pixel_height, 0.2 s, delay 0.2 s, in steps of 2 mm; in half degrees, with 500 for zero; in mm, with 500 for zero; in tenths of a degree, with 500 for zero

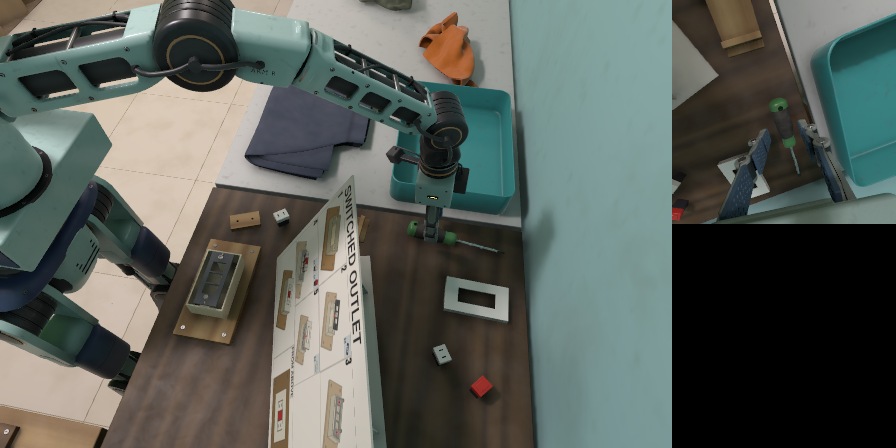R 191 737 495, 14 99 3, 28 -7 96, 50. Base. Camera 1601, -1 83 55, 100 1 0

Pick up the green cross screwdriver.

R430227418501500500495 B500500500
